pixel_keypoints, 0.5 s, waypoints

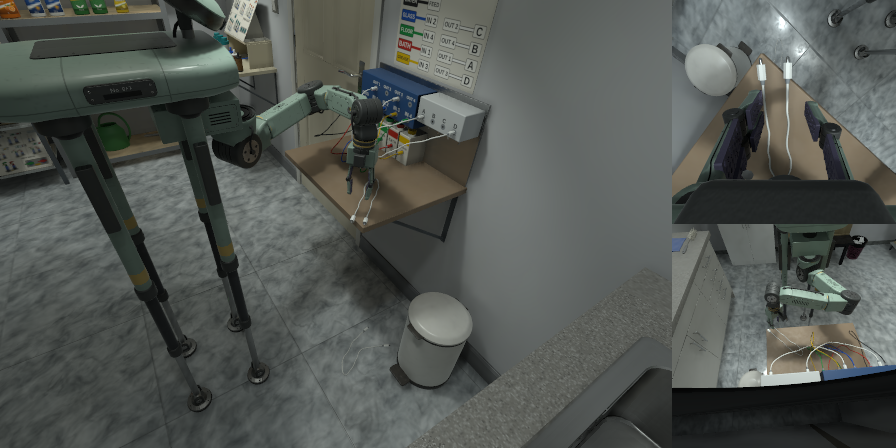R 73 -107 1077, -5 81 58, -95 -21 22, 48. Base. Camera 1495, 2 -78 -63

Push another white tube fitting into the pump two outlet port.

R523409506529464505509457506 B500500500
